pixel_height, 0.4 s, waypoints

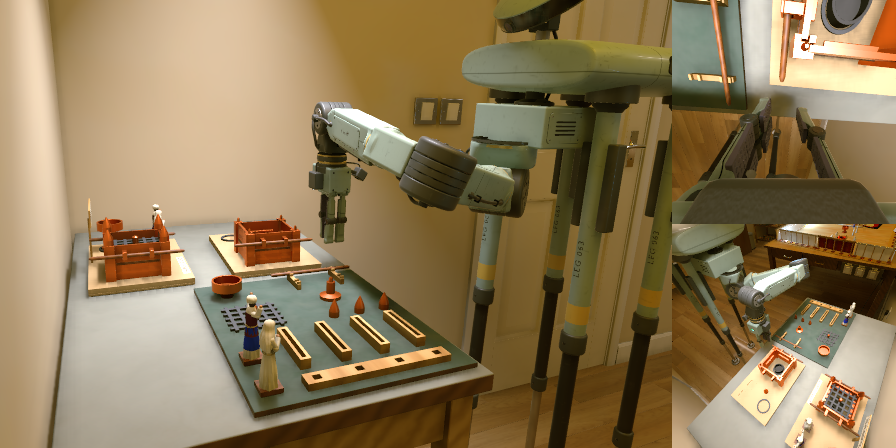R -4 305 1110, 0 100 1, -48 -1 88, 32. Base. Camera 383, 1 25 97, 100 -3 0

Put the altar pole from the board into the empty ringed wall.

R343248064499507499488 B500500500
